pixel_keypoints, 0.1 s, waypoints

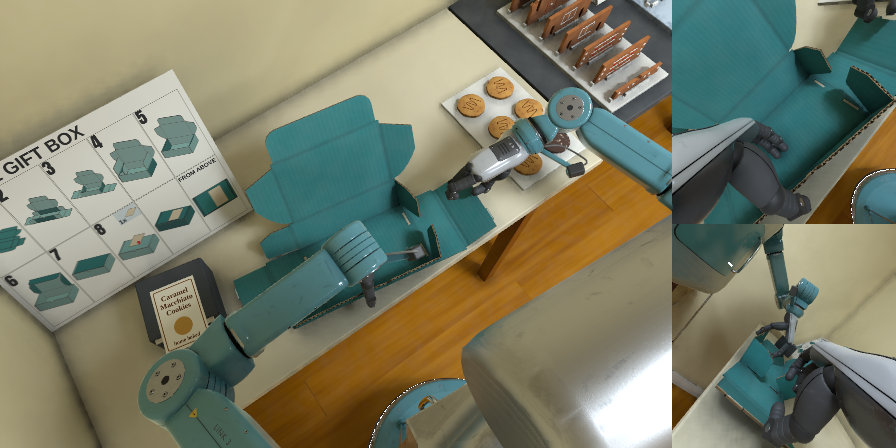R 226 -49 935, -37 55 75, -83 17 -53, 22, tips 16 21 106, 17 73 108, 6 44 74. L 44 103 905, 22 68 70, 36 61 -71, 67, tips 15 -6 124, 22 -88 125, 4 -88 125. Base. Camera 900, -6 -41 -91

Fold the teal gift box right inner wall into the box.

R662396509638454512622461520t500502500i500500500m500500499 L509522516535621505512563518t500500500i503478496m501491501 B500500500
